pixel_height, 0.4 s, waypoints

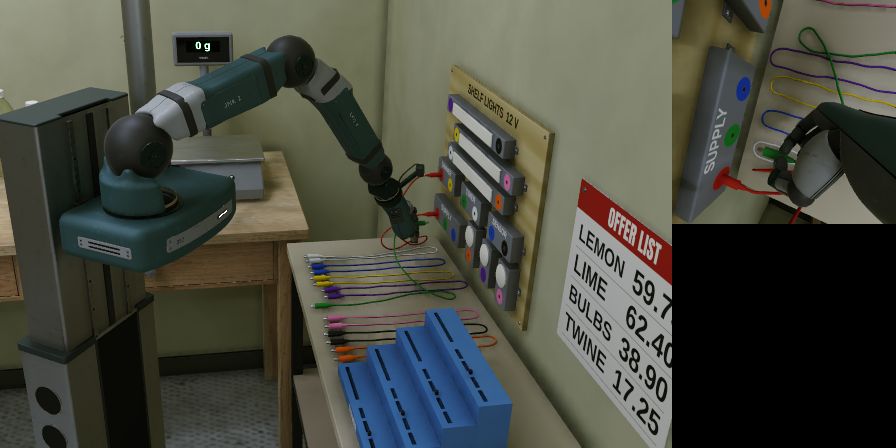R 213 761 1712, 42 43 80, 10 85 -51, 0, tips 18 35 107, 18 55 109, 7 45 63. Base. Camera 854, 1 41 91, 100 -2 0

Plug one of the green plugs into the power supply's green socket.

R425225090500503500499t501516491i503484489m500501499 B500500500
